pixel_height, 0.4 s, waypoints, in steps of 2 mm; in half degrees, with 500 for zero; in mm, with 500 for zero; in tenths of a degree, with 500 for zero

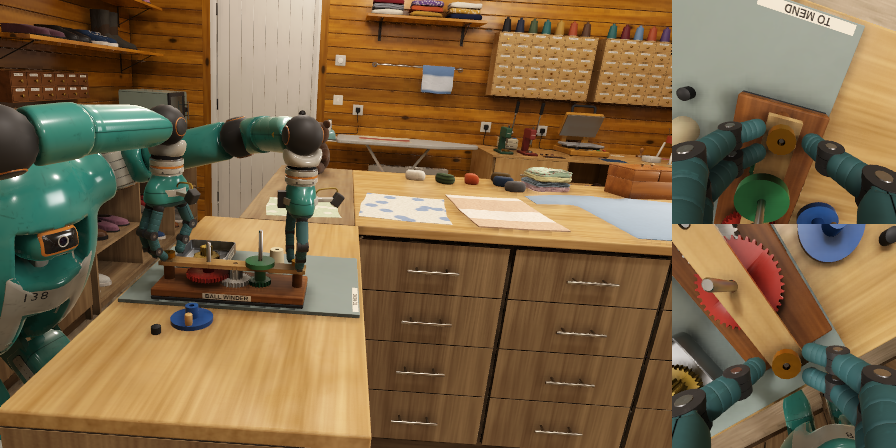R -300 329 880, 0 100 0, -53 0 -84, 30, tips 0 -24 146, 12 23 147, -12 23 146. L -52 330 871, 0 100 0, 20 0 -98, 30, tips 0 24 145, 12 -23 147, -12 -23 147. Base. Camera 1298, 2 28 96, 100 -6 0

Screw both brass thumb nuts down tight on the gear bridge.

R168248485501392501501t500500500i500500500m500501500 L298257484500392500501t500500500i500500500m500499500 B500500500
